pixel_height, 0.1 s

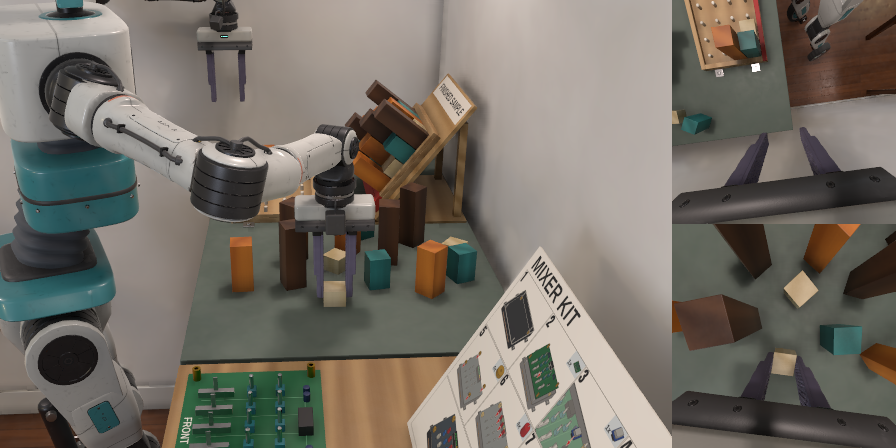R 1 649 1151, 1 100 0, 100 -1 4, 37. L -265 508 1867, 0 100 0, -100 0 -7, 58. Camera 675, 0 42 91, 100 -1 0

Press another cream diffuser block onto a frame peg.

R334287026500500500490 L227095167
